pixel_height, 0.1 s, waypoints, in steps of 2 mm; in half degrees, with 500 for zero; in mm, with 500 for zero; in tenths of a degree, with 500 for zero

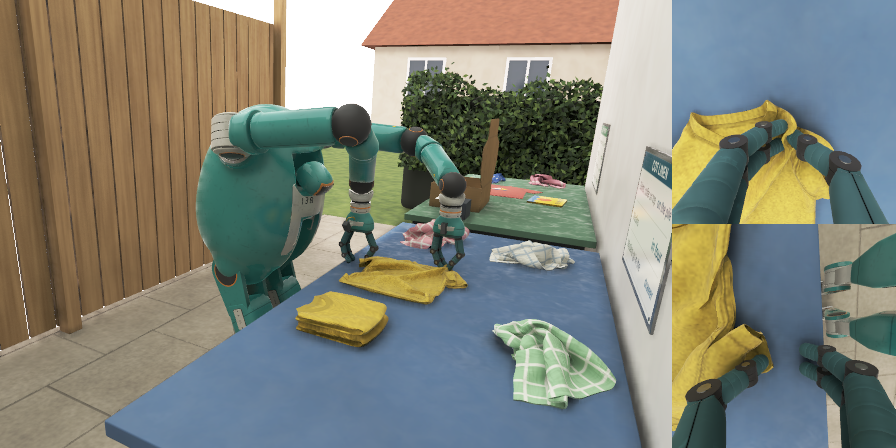R 85 453 1299, 1 100 0, -85 1 53, 33, tips 0 -26 145, 12 25 146, -12 24 146. L 338 443 1249, 2 100 1, 79 -1 -61, 0, tips 0 12 147, 12 -4 148, -12 -5 148. Base. Camera 1290, 1 26 97, 100 -4 0

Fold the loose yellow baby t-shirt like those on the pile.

R357258418500500501502t500498501i500500500m500500500 L452264424500500500500t500472485i500522488m500520488 B500500500
